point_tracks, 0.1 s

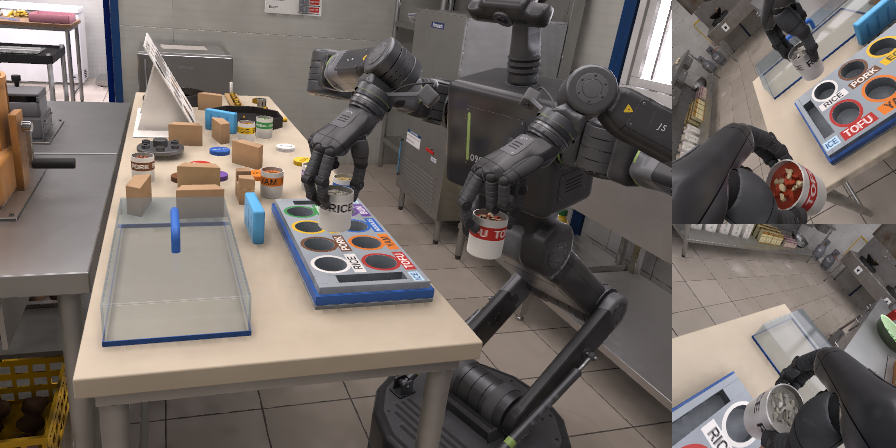R 1 -44 925, -8 93 37, -79 17 -59, 44, tips 16 17 125, 24 75 125, 6 76 125, -10 42 56, -22 42 50. L 228 -4 876, -8 92 37, 96 -3 28, 44, tips 15 -15 124, 24 -75 125, 6 -74 125, -10 -42 56, -22 -42 51. Base. Camera 457, 8 -93 -37
0: (341.8, 119.7, 0.881)
1: (351.4, 192.4, 0.944)
2: (319.3, 198.2, 0.906)
3: (0.016, 0.017, 0.125)
4: (0.024, 0.075, 0.125)
5: (0.006, 0.076, 0.125)
6: (-0.010, 0.042, 0.056)
7: (-0.022, 0.042, 0.050)
10: (502.5, 141.5, 0.831)
11: (506.5, 219.5, 0.885)
12: (468.2, 220.7, 0.867)
13: (0.015, -0.015, 0.124)
14: (0.024, -0.075, 0.125)
15: (0.006, -0.074, 0.125)
16: (-0.010, -0.042, 0.056)
17: (-0.022, -0.042, 0.051)
base: (0.000, 0.000, 0.000)

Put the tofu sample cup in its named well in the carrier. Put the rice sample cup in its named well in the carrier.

0: (341.6, 123.3, 0.883)
1: (347.7, 196.2, 0.942)
2: (322.9, 200.9, 0.912)
3: (0.017, 0.043, 0.119)
4: (0.023, 0.062, 0.122)
5: (0.006, 0.063, 0.121)
10: (502.7, 141.2, 0.831)
11: (502.4, 219.3, 0.883)
12: (472.8, 220.2, 0.869)
13: (0.017, -0.041, 0.119)
14: (0.023, -0.060, 0.122)
15: (0.006, -0.061, 0.121)
16: (-0.010, -0.043, 0.056)
17: (-0.021, -0.042, 0.051)
